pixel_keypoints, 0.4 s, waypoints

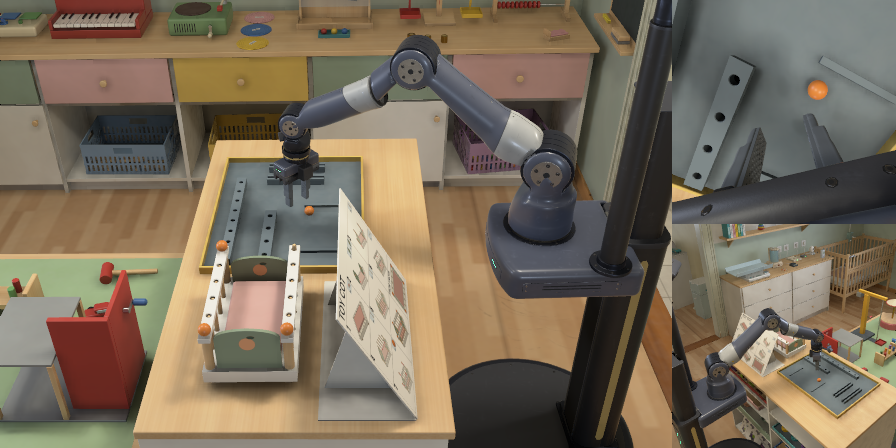R -99 -68 2007, -1 79 61, 74 -40 54, 42. Base. Camera 1196, -2 -81 -58

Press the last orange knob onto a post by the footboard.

R470404530461468529482457526 B500500500
